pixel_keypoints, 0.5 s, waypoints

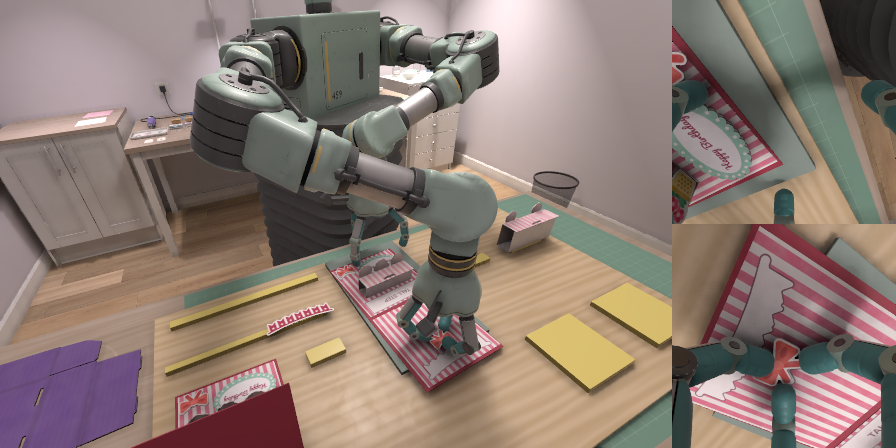R 163 180 524, 6 85 53, -47 -44 76, 22, tips 0 -16 132, 18 10 132, -18 10 132. L 79 40 733, 8 83 56, -46 -46 76, 119, tips 0 68 147, 58 -34 147, -59 -34 147. Base. Camera 459, -6 -85 -53

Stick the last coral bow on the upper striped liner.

R609579502609676505593652498t500500500i498500499m502500499 L532459502518504507554555502t500500500i503499500m500500500 B500500500
